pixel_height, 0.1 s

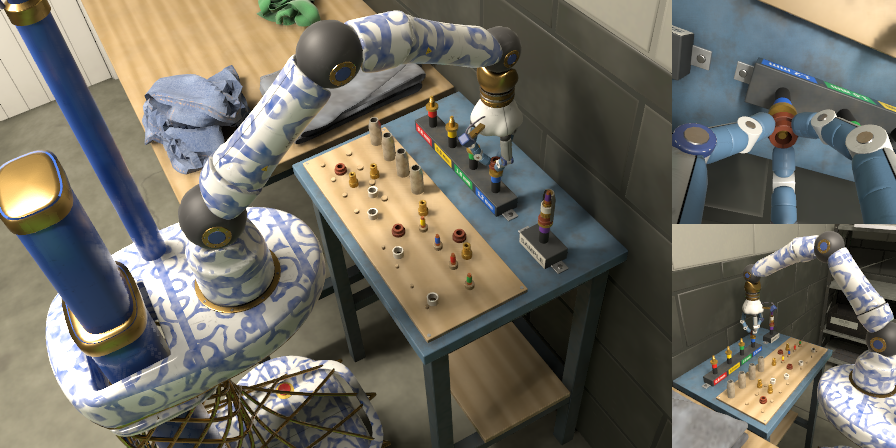R 163 994 1023, 0 100 0, -28 0 96, 17, tips 0 -16 146, 14 7 146, -15 8 146. Base. Camera 1101, -11 74 67, 99 14 0

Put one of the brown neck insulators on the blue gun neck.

R494162096500500500485t500504499i495497497m505497498 B500500500
